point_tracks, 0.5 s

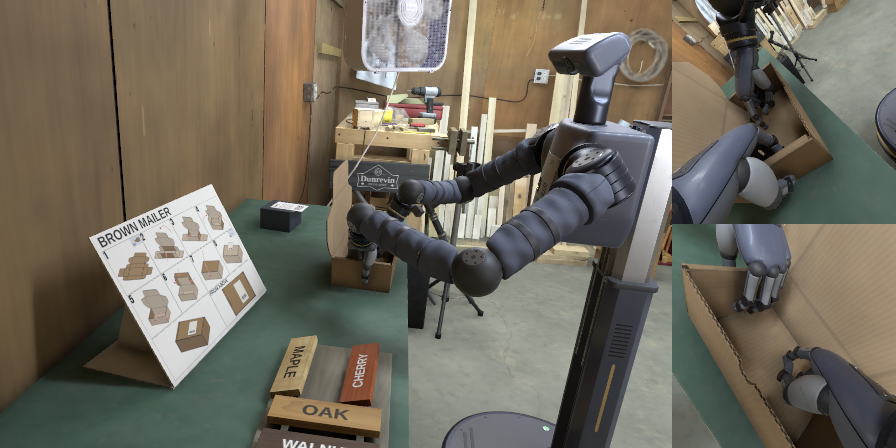R 127 108 1487, 4 94 33, -97 11 -20, 0, tips 32 78 94, 28 110 121, 5 40 64, -10 38 59, -22 38 55. L 79 142 1328, -6 95 31, -15 30 -94, 14, tips 14 -34 123, 20 -62 124, 4 -64 124, -12 -64 121, -28 -63 109. Base. Camera 579, 6 -95 -31
0: (377.6, 221.2, 1.447)
1: (381.4, 259.3, 1.489)
2: (375.0, 260.1, 1.485)
3: (0.032, 0.078, 0.094)
4: (0.028, 0.110, 0.121)
5: (0.005, 0.040, 0.064)
6: (-0.010, 0.038, 0.059)
7: (-0.022, 0.038, 0.055)
10: (368.9, 234.0, 1.290)
11: (364.4, 279.5, 1.312)
12: (365.6, 274.4, 1.344)
13: (0.014, -0.034, 0.123)
14: (0.020, -0.062, 0.124)
15: (0.004, -0.064, 0.124)
16: (-0.012, -0.064, 0.121)
17: (-0.028, -0.063, 0.109)
base: (0.000, 0.000, 0.000)

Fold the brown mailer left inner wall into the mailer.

0: (374.4, 228.8, 1.453)
1: (381.8, 265.3, 1.497)
2: (375.4, 266.8, 1.494)
3: (0.033, 0.078, 0.095)
4: (0.030, 0.109, 0.122)
10: (368.2, 234.9, 1.294)
11: (364.2, 279.2, 1.322)
12: (365.0, 276.1, 1.341)
13: (0.021, -0.065, 0.108)
14: (0.020, -0.044, 0.119)
15: (0.005, -0.055, 0.122)
16: (-0.012, -0.062, 0.120)
17: (-0.027, -0.062, 0.109)
